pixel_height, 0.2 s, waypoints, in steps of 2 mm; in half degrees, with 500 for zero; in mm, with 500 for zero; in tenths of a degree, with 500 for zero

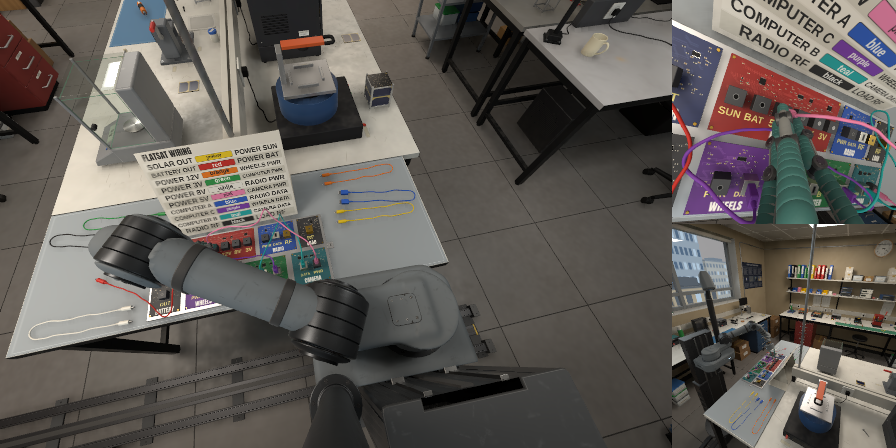R -411 786 325, 8 89 45, 16 -46 87, 15. Base. Camera 1706, 0 89 46, 100 0 0

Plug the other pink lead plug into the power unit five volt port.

R207247460500500500518 B500500500
